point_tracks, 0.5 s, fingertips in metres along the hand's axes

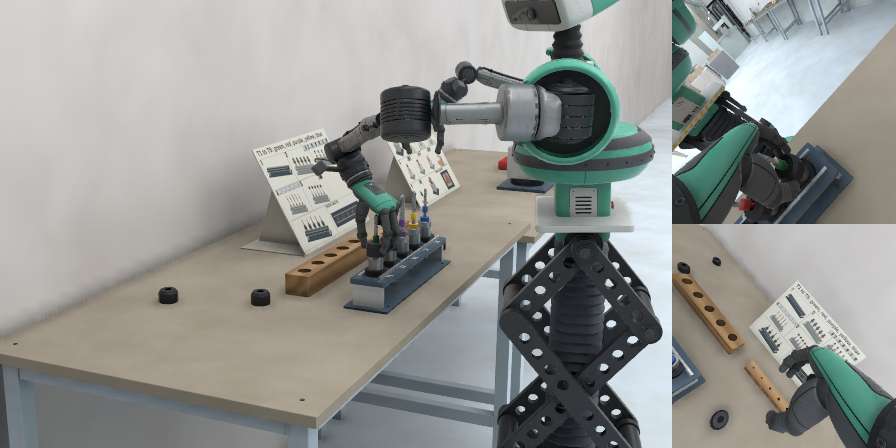R 226 -195 2491, 0 97 23, -99 -2 11, 58, tips 15 10 124, 24 83 125, 6 83 125, -10 40 66, -22 40 59. L 85 44 2060, 0 97 24, -77 -15 62, 40, tips 15 -18 124, 24 -73 125, 7 -74 126, -10 -43 56, -22 -42 51. Base. Camera 1473, 0 -97 -24
0: (423.3, 101.4, 2.463)
1: (437.6, 148.0, 2.486)
2: (407.4, 147.6, 2.495)
3 thumb: (0.015, 0.010, 0.124)
4 index: (0.024, 0.083, 0.125)
5 middle: (0.006, 0.083, 0.125)
6 ring: (-0.010, 0.040, 0.066)
7 little: (-0.022, 0.040, 0.059)
10: (375.3, 188.8, 2.031)
11: (363.6, 241.3, 2.079)
12: (386.1, 246.0, 2.041)
13 thumb: (0.015, -0.018, 0.124)
14 index: (0.024, -0.073, 0.125)
15 middle: (0.007, -0.074, 0.126)
16 ring: (-0.010, -0.043, 0.056)
17 little: (-0.022, -0.042, 0.051)
base: (0.000, 0.000, 0.000)

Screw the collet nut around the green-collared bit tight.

0: (423.2, 101.2, 2.462)
1: (437.7, 147.8, 2.486)
2: (407.3, 147.4, 2.494)
7 little: (-0.021, 0.040, 0.059)
10: (375.1, 188.9, 2.031)
11: (360.0, 245.3, 2.047)
12: (389.1, 242.2, 2.072)
13 thumb: (0.016, -0.014, 0.124)
14 index: (0.024, -0.077, 0.125)
15 middle: (0.007, -0.078, 0.125)
16 ring: (-0.010, -0.040, 0.063)
17 little: (-0.021, -0.041, 0.055)
